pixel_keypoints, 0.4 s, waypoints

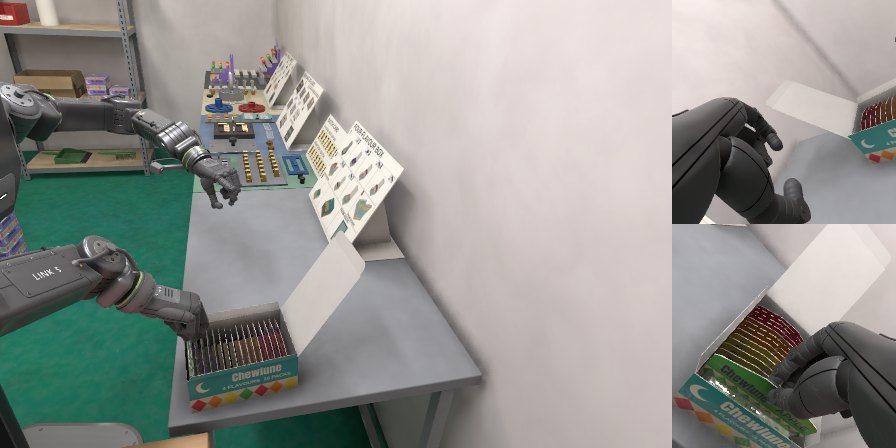R -249 187 722, 4 86 51, 95 -19 25, 0, tips 12 36 104, 20 44 105, 5 45 105, -9 36 47, -18 35 43. L -232 -34 912, 35 92 17, -72 15 68, 18, tips 14 -18 91, 14 -61 92, 5 -37 62, -8 -34 55, -18 -32 50. Base. Camera 643, 6 -87 -49

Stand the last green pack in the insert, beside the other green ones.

R337584504t502514494i498493497m499494497r500500500l500500500 L369396500386477502397472497t500501499i501500500m500500500r500500499l500500500 B500500500
